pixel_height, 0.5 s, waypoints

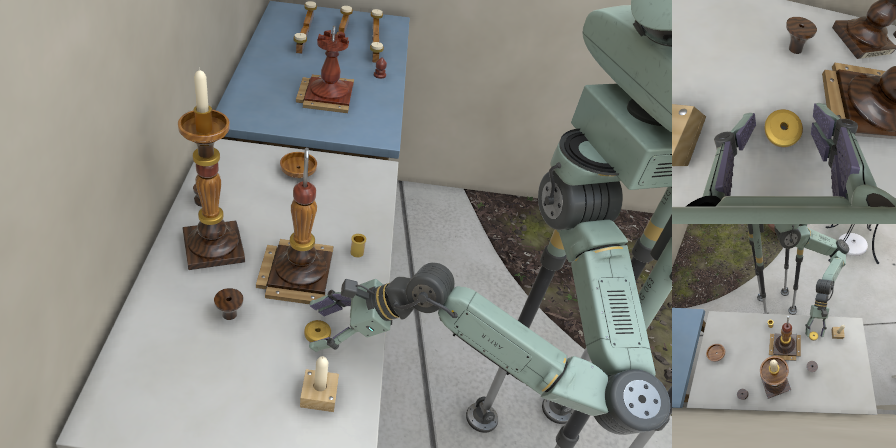R 39 947 771, -73 67 16, 8 -15 98, 72. Camera 978, 5 66 75, 100 -7 0

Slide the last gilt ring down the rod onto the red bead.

R318326026500500500500
